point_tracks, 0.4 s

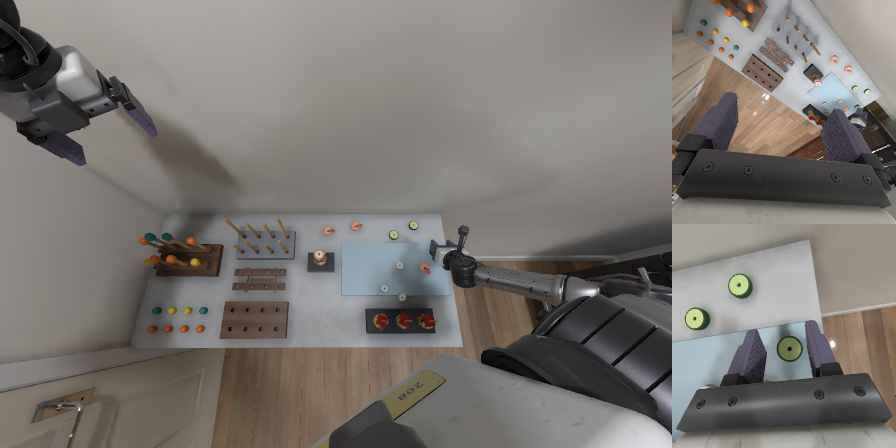R 379 78 881, 0 -36 93, 100 0 0, 46. L -333 -130 360, 0 36 93, 86 -47 18, 94. Base. Head -30 69. Camera 925, 0 -36 -93
0: (455.0, 261.3, 0.769)
1: (430.7, 244.5, 0.881)
2: (448.8, 244.5, 0.881)
10: (8.0, 53.0, 0.248)
11: (148.5, 120.2, 0.370)
12: (68.7, 151.3, 0.349)
base: (0.000, 0.000, 0.000)
head: (-0.526, 1.200)

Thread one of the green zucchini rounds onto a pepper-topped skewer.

0: (450.4, 263.6, 0.801)
1: (427.7, 247.2, 0.913)
2: (444.4, 247.1, 0.914)
10: (7.9, 53.0, 0.248)
11: (148.4, 120.2, 0.370)
12: (68.6, 151.3, 0.349)
